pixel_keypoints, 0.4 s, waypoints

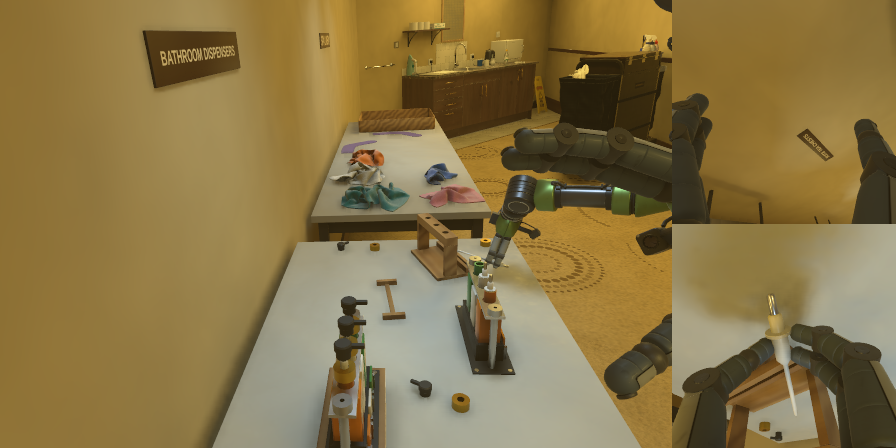R 436 99 1293, -19 88 44, -38 35 -86, 13, tips 0 -17 145, 12 14 146, -12 12 147. L 148 17 286, -97 21 -12, 24 91 -35, 126, tips 0 75 145, 12 -74 147, -12 -74 147. Base. Camera 653, -7 -93 -37

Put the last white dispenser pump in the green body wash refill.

R673453470656511468656514476t500506498i500496499m500495498 L883480500792719500692389500 B500500500
